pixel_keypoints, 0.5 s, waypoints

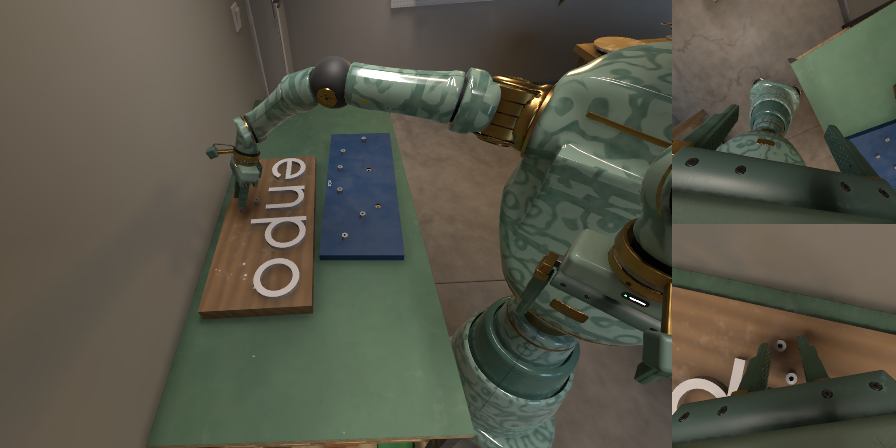R -275 -73 941, -29 78 56, -45 -62 64, 35. L 272 122 364, 6 68 73, -75 -45 49, 110. Base. Camera 698, -6 -68 -73

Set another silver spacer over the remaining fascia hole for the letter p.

R409412503 L811569500 B500500500
